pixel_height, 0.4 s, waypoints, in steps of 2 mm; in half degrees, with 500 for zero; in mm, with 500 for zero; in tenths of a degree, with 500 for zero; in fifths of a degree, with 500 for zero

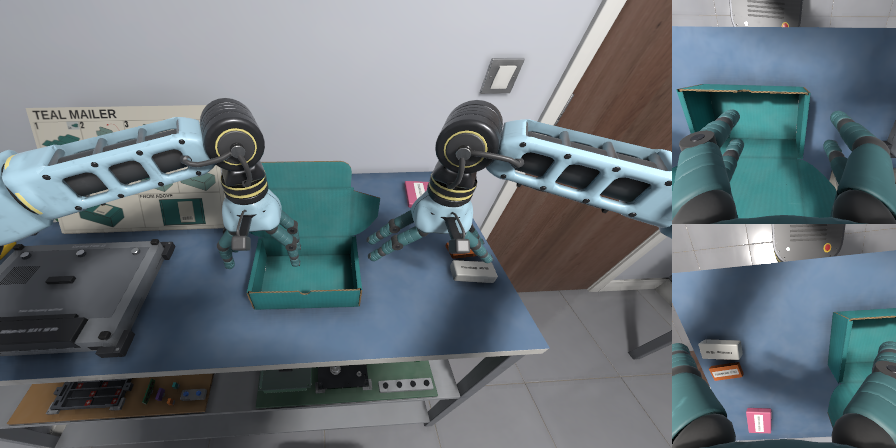R 161 378 306, 1 100 0, -100 1 2, 112, tips 19 -95 113, 19 94 113, -19 94 113, -19 -93 114. L -124 380 309, 0 100 -1, -100 0 -5, 95, tips 19 57 132, 19 -55 133, -19 -55 133, -19 55 133. Base. Head 0 45. Camera 1380, 0 71 71, 100 -1 0

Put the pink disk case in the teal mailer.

R428253500500500501500t500501500i500500500m500500500r500499499 L266251500500500501509t500504499i500494498m500494498r500506498 B529407403 E499500
